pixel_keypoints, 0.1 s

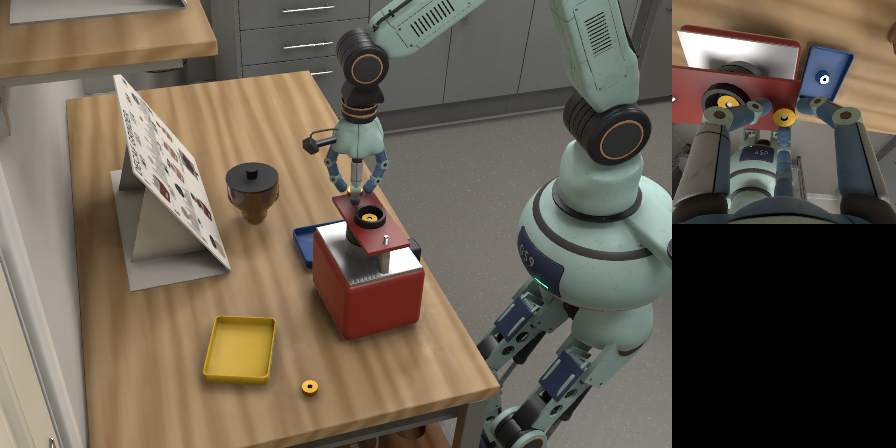R 34 -61 1360, -3 79 62, 3 -62 79, 34, tips 0 -25 147, 22 13 147, -22 13 147. Base. Camera 1002, 2 -79 -61

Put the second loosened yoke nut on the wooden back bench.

R521361500511457504525438497t500505500i495497500m504497500 B500500500
